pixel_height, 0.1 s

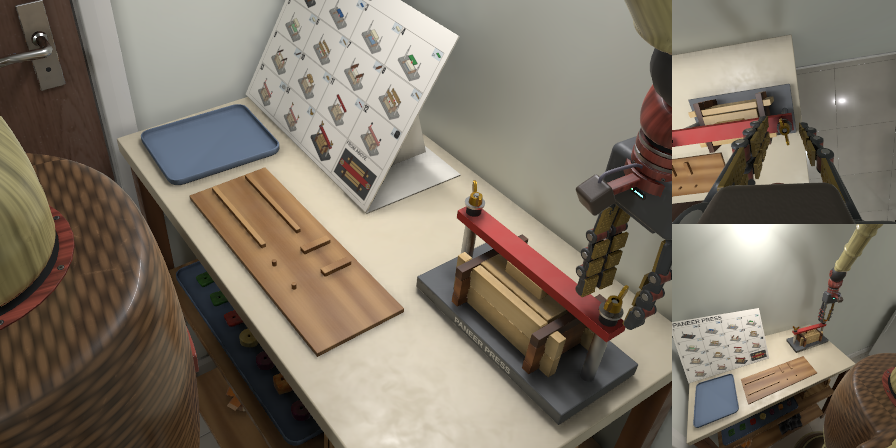R 304 565 537, 0 100 1, 45 1 -89, 48. Camera 732, 0 66 75, 100 0 0

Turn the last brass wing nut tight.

R616293166499445500500
